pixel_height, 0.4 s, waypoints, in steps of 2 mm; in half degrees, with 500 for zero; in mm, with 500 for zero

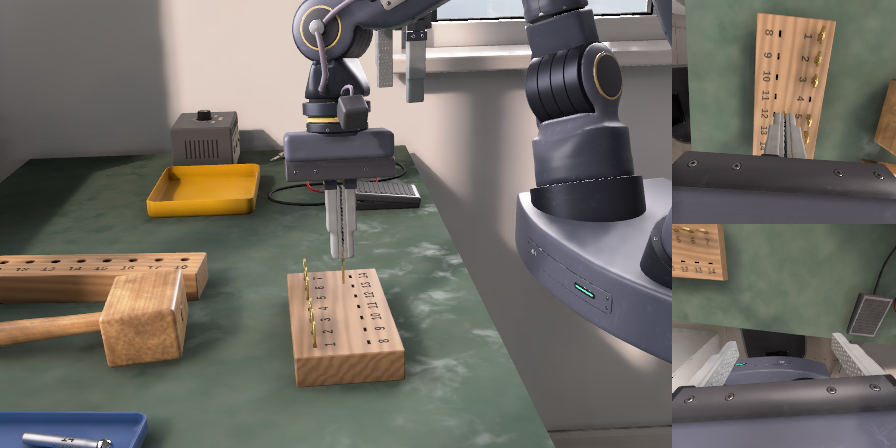R 75 176 1063, 0 100 0, -24 0 97, 110. L -2 306 833, 1 99 -15, -100 0 -9, 1. Camera 1200, -1 32 95, 100 3 0

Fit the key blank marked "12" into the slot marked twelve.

R398084512500500500500 L353250442500500500499
